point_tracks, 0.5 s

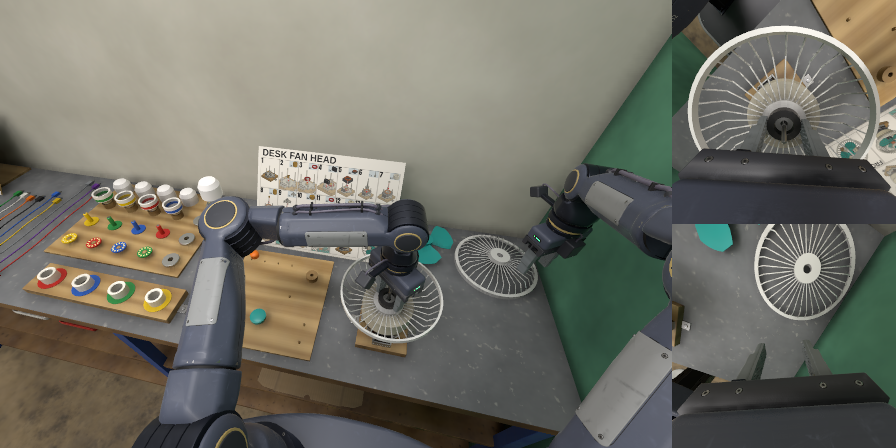R 450 91 667, 0 70 71, 95 -22 22, 52. L 118 160 648, 0 70 71, -55 -59 59, 47. Base. Camera 711, 0 -70 -71
0: (562.3, 226.3, 0.581)
1: (520.5, 267.2, 0.659)
2: (546.0, 259.1, 0.675)
10: (396.4, 262.3, 0.563)
11: (378.8, 284.6, 0.668)
12: (398.8, 306.8, 0.629)
base: (0.000, 0.000, 0.000)

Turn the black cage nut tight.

0: (562.1, 226.2, 0.582)
1: (520.4, 267.1, 0.659)
2: (545.9, 259.0, 0.675)
10: (396.3, 262.9, 0.562)
11: (375.4, 283.2, 0.670)
12: (402.2, 308.9, 0.626)
